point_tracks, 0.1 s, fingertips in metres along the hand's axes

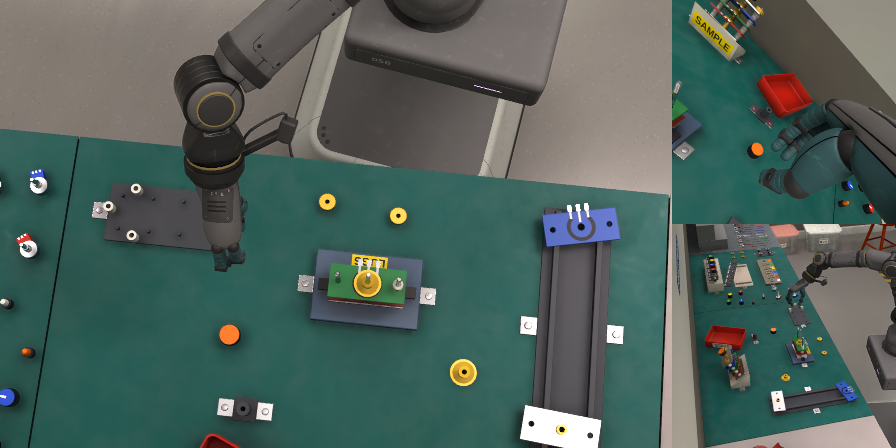R -116 18 1215, 7 27 96, -10 96 -26, 20, tips 13 23 104, 18 56 106, 3 56 105. Base. Camera 1344, -1 -21 -98
0: (218.2, 210.2, 1.100)
1: (238.8, 222.3, 1.220)
2: (234.5, 255.0, 1.210)
3 thumb: (0.013, 0.023, 0.104)
4 index: (0.018, 0.056, 0.106)
5 middle: (0.003, 0.056, 0.105)
base: (0.000, 0.000, 0.000)

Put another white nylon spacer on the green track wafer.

0: (150.9, 198.5, 1.123)
1: (178.2, 212.7, 1.243)
2: (171.3, 244.8, 1.232)
3 thumb: (0.013, 0.022, 0.105)
